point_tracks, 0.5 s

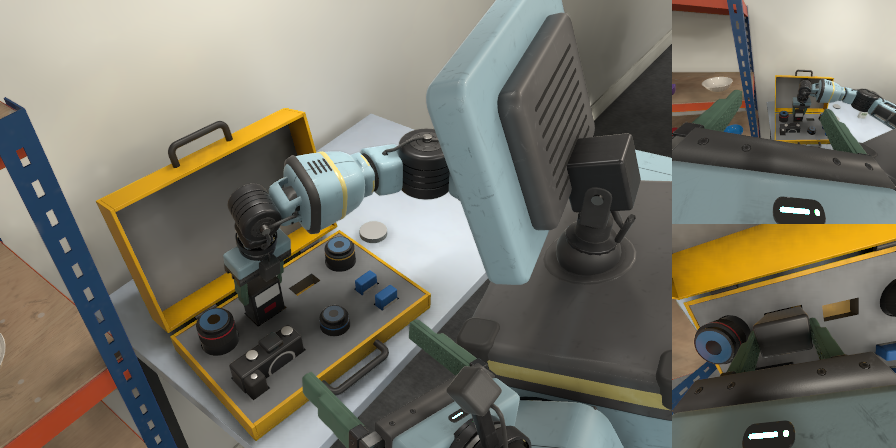R -140 116 1209, -4 65 76, 76 -47 45, 65. L 31 122 584, -59 -41 70, 81 -30 50, 110. Base. Camera 961, -8 -76 -65
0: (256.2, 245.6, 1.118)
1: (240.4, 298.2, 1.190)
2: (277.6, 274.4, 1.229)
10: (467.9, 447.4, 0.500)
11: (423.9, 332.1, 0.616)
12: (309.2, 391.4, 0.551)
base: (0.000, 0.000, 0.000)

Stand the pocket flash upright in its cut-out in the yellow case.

0: (258.5, 256.0, 1.134)
1: (244.9, 305.7, 1.208)
2: (277.3, 284.8, 1.242)
10: (468.4, 447.6, 0.499)
11: (424.3, 332.2, 0.616)
12: (309.6, 391.4, 0.551)
